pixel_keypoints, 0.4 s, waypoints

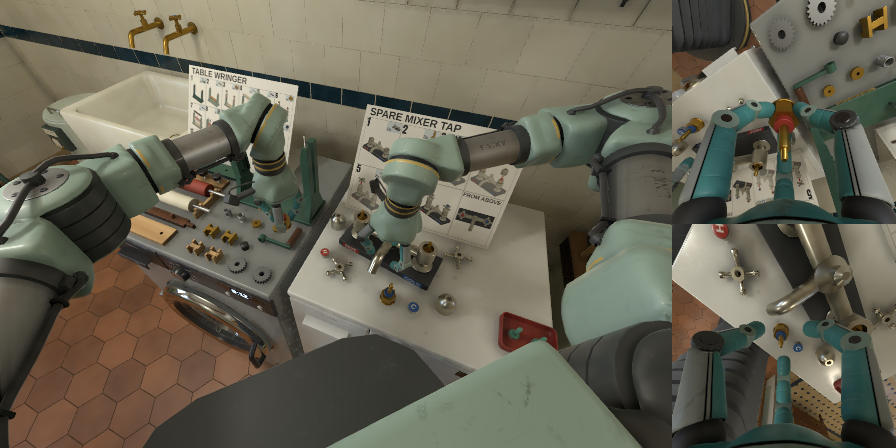R 110 58 607, -1 60 80, 99 11 -7, 50, tips 0 -33 146, 29 16 146, -28 16 146. L -123 -10 643, 0 66 75, -93 -29 25, 24, tips 0 20 147, 18 -10 146, -18 -10 147. Base. Head -22 49. Camera 1484, 0 -66 -75

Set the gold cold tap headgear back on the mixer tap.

R567525494541577480573575492t500501501i500500500m500500500 L437430498440489496451494501t499484493i484510491m519513489 B500500500 E500500
